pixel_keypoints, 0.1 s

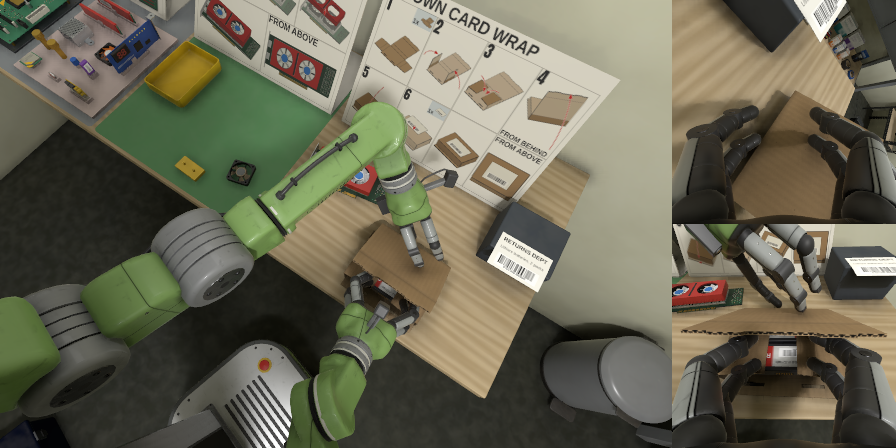R 97 117 664, 45 -49 75, 84 51 -18, 56, tips 18 -36 147, 18 36 147, -18 36 147, -18 -36 147. L 168 38 693, 41 71 58, 1 63 -78, 56, tips 18 36 147, 18 -36 147, -18 -36 146, -18 38 147. Base. Camera 717, 2 -35 -94

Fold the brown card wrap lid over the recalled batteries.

R525670489531580492570616491t500500500i500499500m500500500r500500501 L568458500591550497583507503t500500500i500500500r500499500 B500500500
